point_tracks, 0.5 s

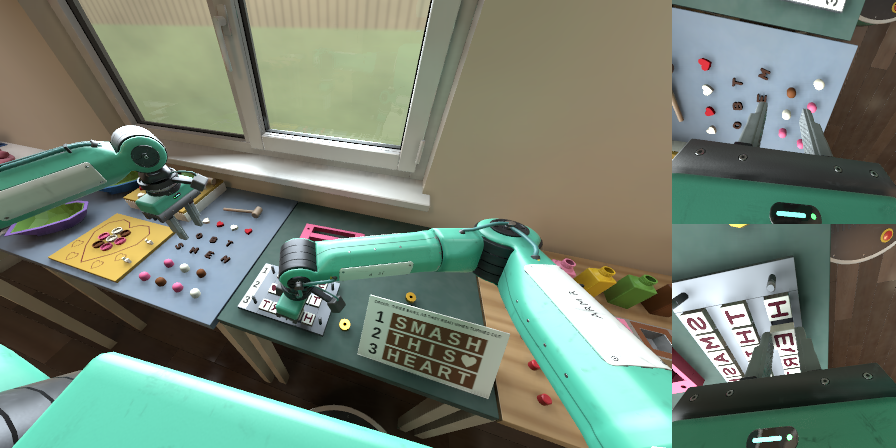R -97 215 556, -15 69 71, -30 65 -69, 27. L -367 10 564, 0 72 69, -30 66 -69, 40. Base. Camera 586, 0 -73 -69
0: (297.0, 286.0, 0.471)
1: (299.7, 301.1, 0.573)
2: (291.7, 318.5, 0.540)
10: (164.0, 187.5, 0.481)
11: (180.0, 235.4, 0.544)
12: (197.9, 219.4, 0.585)
base: (0.000, 0.000, 0.000)

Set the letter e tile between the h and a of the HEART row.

0: (297.7, 287.8, 0.476)
1: (299.4, 304.3, 0.574)
2: (293.3, 317.9, 0.549)
10: (163.9, 187.5, 0.481)
11: (179.9, 235.4, 0.544)
12: (197.8, 219.4, 0.585)
